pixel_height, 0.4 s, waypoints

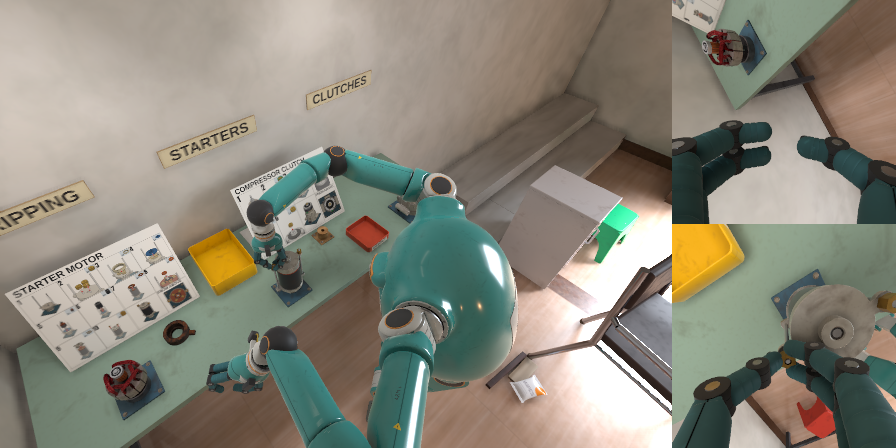R -204 893 653, 0 100 0, 98 0 22, 1, tips 0 -9 145, 12 8 147, -12 9 146. L -253 845 268, -60 79 -9, 80 60 0, 20, tips 0 19 130, 12 -18 131, -12 -18 131. Base. Camera 1087, 0 73 68, 100 0 0

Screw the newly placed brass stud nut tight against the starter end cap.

R272263196500599500499t500517491i500487493m500489495 L226386242501500500500t500500500i500499500m500500500 B500500500
